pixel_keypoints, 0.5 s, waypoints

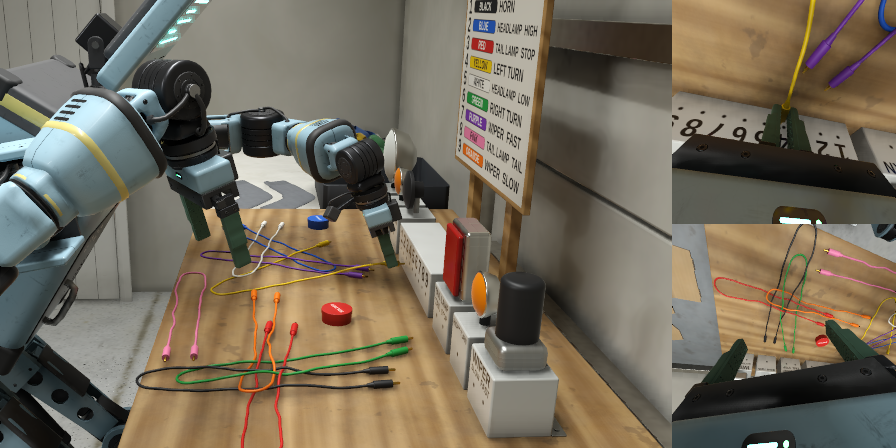R -151 24 915, 20 88 44, -56 -26 78, 110. L 108 70 1382, 30 90 30, -7 -29 95, 10. Base. Camera 519, 3 -95 -30

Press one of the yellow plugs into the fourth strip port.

R358401500 L539468507556548503557552510 B500500500
